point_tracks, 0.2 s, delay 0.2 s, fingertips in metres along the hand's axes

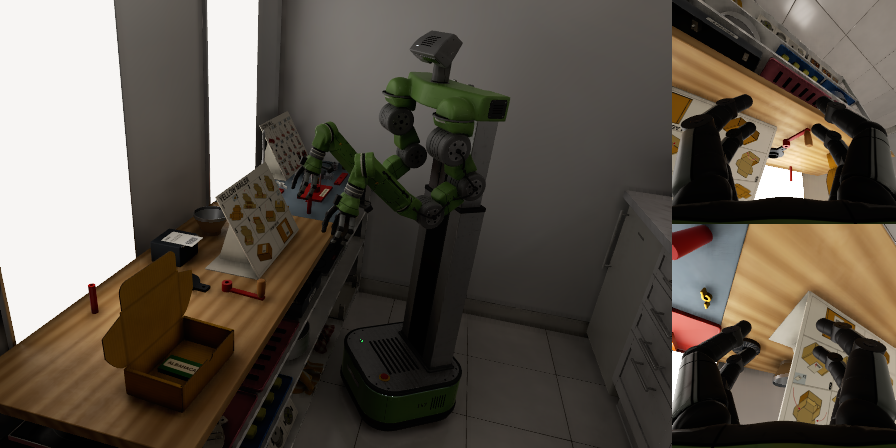R -141 -131 2008, -42 87 25, 33 40 -85, 72, tips 18 -44 147, 18 44 147, -18 44 147, -18 -44 147. L -8 38 1644, -40 88 26, 33 40 -85, 70, tips 19 43 147, 18 -43 146, -18 -43 147, -18 43 146. Base. Camera 848, 8 -91 -40
0: (312.0, 162.9, 1.978)
1: (296.7, 186.1, 2.048)
2: (303.0, 194.1, 1.969)
3 thumb: (0.018, -0.044, 0.147)
4 index: (0.018, 0.044, 0.147)
5 middle: (-0.018, 0.044, 0.147)
6 ring: (-0.018, -0.044, 0.147)
10: (347.4, 201.9, 1.612)
11: (337.2, 240.6, 1.605)
12: (328.1, 228.9, 1.682)
13 thumb: (0.019, 0.043, 0.147)
14 index: (0.018, -0.043, 0.146)
15 middle: (-0.018, -0.043, 0.147)
16 ring: (-0.018, 0.043, 0.146)
base: (0.000, 0.000, 0.000)

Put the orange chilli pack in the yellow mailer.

0: (311.7, 162.9, 1.980)
1: (296.5, 186.2, 2.049)
2: (302.8, 194.2, 1.970)
10: (347.1, 201.7, 1.613)
11: (337.0, 240.5, 1.606)
12: (327.9, 228.8, 1.683)
base: (-0.009, -0.083, 0.050)
